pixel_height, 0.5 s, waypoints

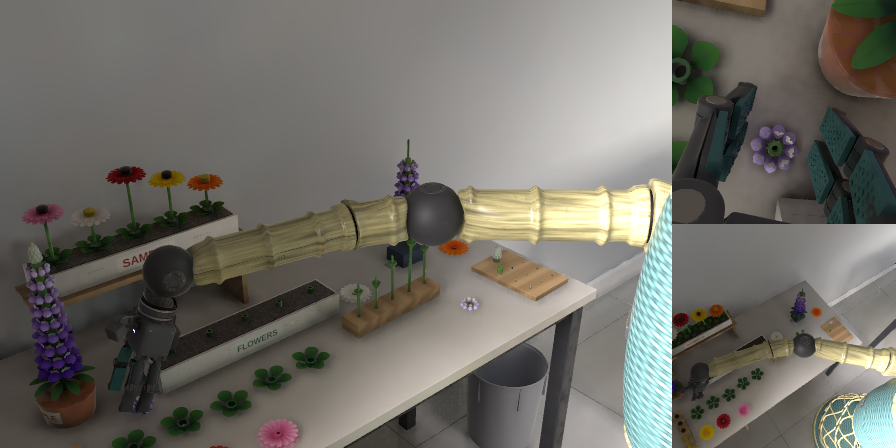R -371 819 1003, -36 91 -22, -51 1 86, 54. Camera 863, -1 45 89, 100 2 0

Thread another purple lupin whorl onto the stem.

R131398027
